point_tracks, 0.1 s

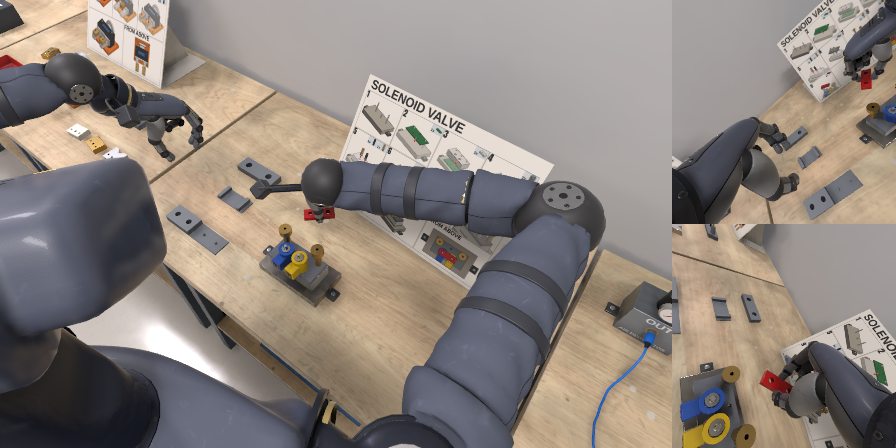R -34 -26 846, 2 60 80, -7 -80 60, 8, tips 15 31 124, 16 62 126, 7 45 63, -10 42 56, -22 42 51. L -296 -146 813, 3 61 79, -69 59 -43, 38, tips 16 -20 124, 24 -73 125, 6 -74 125, -10 -40 66, -21 -39 60. Base. Camera 799, -3 -61 -79
0: (314.5, 167.4, 0.750)
1: (318.5, 215.2, 0.838)
2: (317.9, 204.4, 0.854)
3: (0.015, 0.031, 0.124)
4: (0.016, 0.062, 0.126)
5: (0.007, 0.045, 0.063)
6: (-0.010, 0.042, 0.056)
7: (-0.022, 0.042, 0.051)
10: (158.6, 93.8, 0.718)
11: (168.1, 154.8, 0.801)
12: (193.7, 139.3, 0.826)
13: (0.016, -0.020, 0.124)
14: (0.024, -0.073, 0.125)
15: (0.006, -0.074, 0.125)
16: (-0.010, -0.040, 0.066)
17: (-0.021, -0.039, 0.060)
base: (0.000, 0.000, 0.000)

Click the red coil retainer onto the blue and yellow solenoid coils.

0: (306.9, 171.2, 0.739)
1: (311.3, 217.6, 0.829)
2: (312.5, 209.7, 0.841)
3: (0.017, 0.049, 0.119)
4: (0.019, 0.045, 0.120)
6: (-0.010, 0.041, 0.057)
7: (-0.021, 0.042, 0.051)
10: (158.5, 93.7, 0.718)
11: (168.0, 154.7, 0.801)
12: (193.6, 139.3, 0.826)
15: (0.006, -0.074, 0.124)
16: (-0.010, -0.040, 0.065)
17: (-0.021, -0.039, 0.059)
